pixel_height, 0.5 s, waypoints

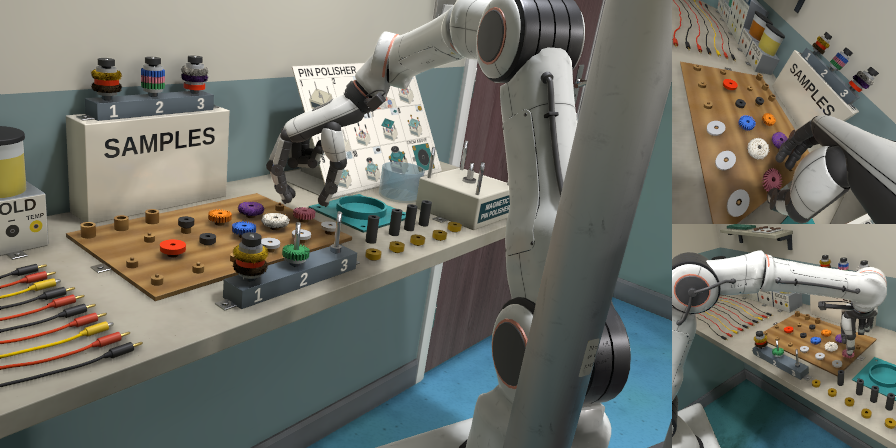R -16 408 1195, 0 100 -1, -99 1 16, 45, tips 21 33 177, 34 100 178, 9 99 178, -14 57 94, -30 55 85. Base. Camera 463, 4 36 93, 100 -10 0

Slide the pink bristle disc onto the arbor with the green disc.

R304208024500500500501t500499500i500500500m500500500r500500500l500500500
